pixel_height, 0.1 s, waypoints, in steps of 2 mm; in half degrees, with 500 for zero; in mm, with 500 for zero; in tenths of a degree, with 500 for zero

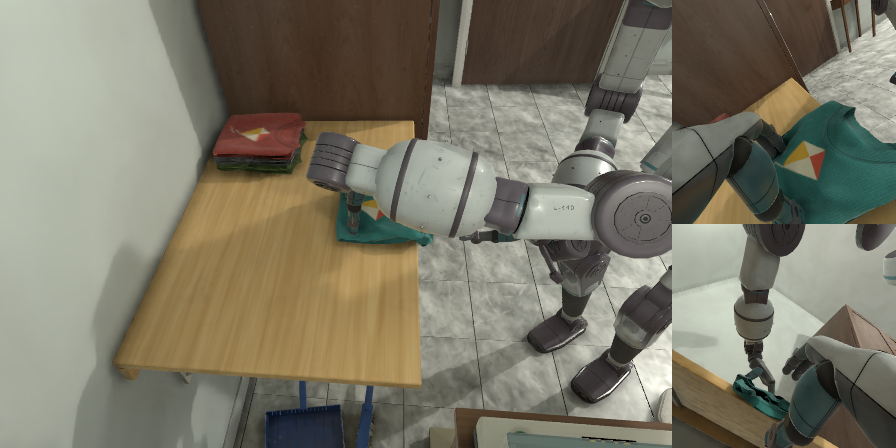R 242 723 681, -99 9 10, -9 -100 1, 89, tips 21 3 153, 30 113 155, 6 113 155. L -8 684 698, -1 100 1, -8 1 -100, 88, tips 20 -2 153, 30 -110 155, 6 -111 154. Base. Camera 1491, -5 72 69, 100 7 0

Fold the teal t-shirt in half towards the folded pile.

R468219384500500500501t500500500i500500500m500500500 L362208401500500499500t501498501i500499500m500499500
